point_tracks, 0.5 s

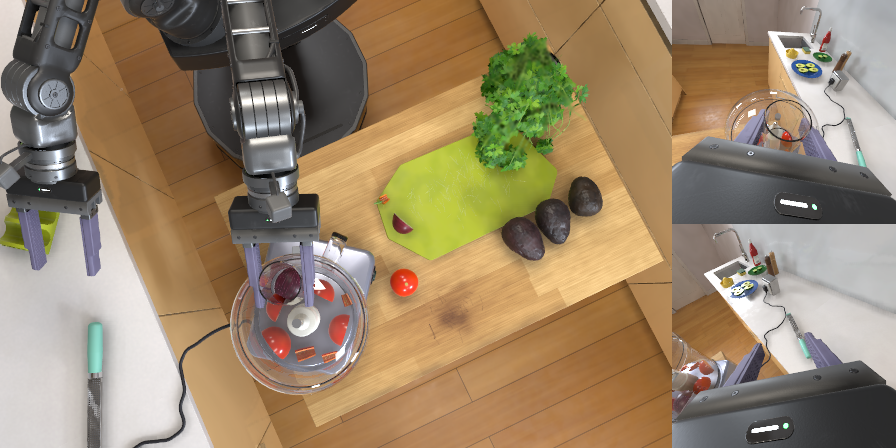R -399 57 843, -9 88 47, -99 -11 1, 70. L -71 99 789, 5 89 46, -100 3 5, 56. Camera 1179, 0 -12 -99
0: (53.4, 187.8, 0.786)
1: (95.1, 264.8, 0.842)
2: (34.7, 258.1, 0.843)
10: (274.9, 217.1, 0.734)
11: (256.1, 295.3, 0.791)
12: (311.0, 294.0, 0.787)

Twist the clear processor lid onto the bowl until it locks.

0: (53.5, 187.8, 0.786)
1: (95.2, 264.8, 0.842)
2: (34.8, 258.0, 0.843)
10: (278.7, 218.3, 0.737)
11: (262.3, 295.9, 0.793)
12: (310.1, 294.7, 0.791)
